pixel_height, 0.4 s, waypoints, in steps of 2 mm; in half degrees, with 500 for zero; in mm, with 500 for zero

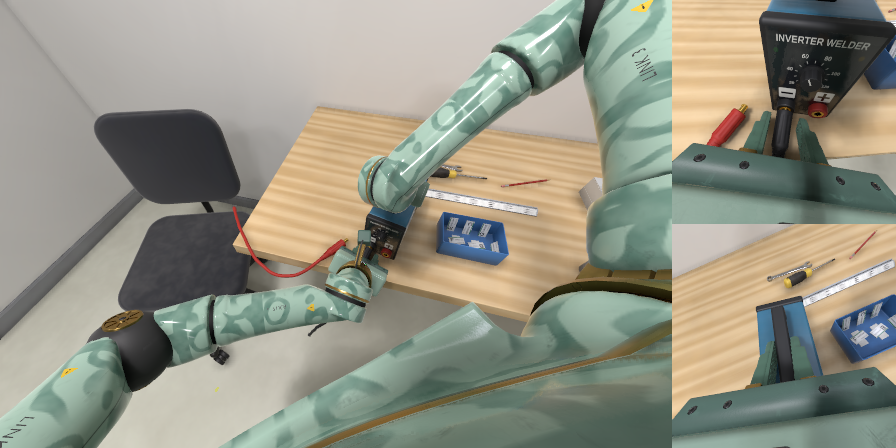R 151 399 411, 34 67 65, 88 0 -47, 20. L 72 523 307, 27 61 74, 87 16 -46, 36. Camera 1406, 0 79 61, 100 0 0

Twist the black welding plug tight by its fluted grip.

R401186505500500500480 L365254442482500466500
